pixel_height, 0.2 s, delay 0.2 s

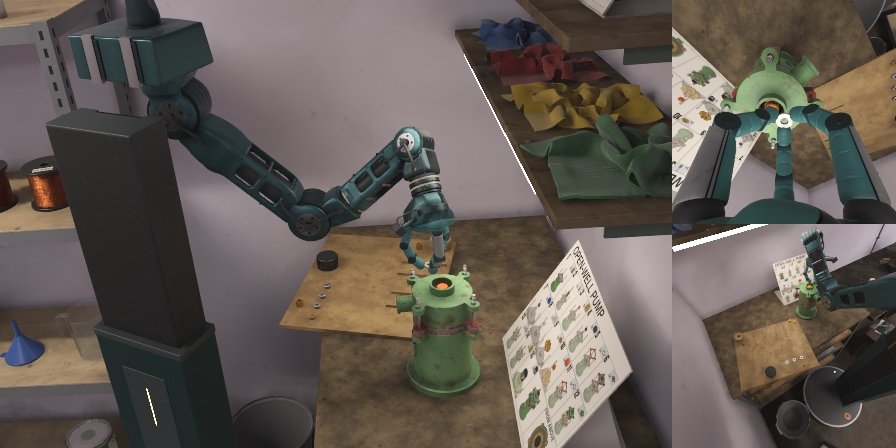R 127 758 1217, -1 100 1, -28 -1 96, 16, tips 0 -16 152, 14 8 151, -14 8 151. Base. Camera 1041, -4 47 88, 100 8 0

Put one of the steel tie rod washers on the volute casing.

R469275281499529500485t500506497i491495496m509495496 B500500500
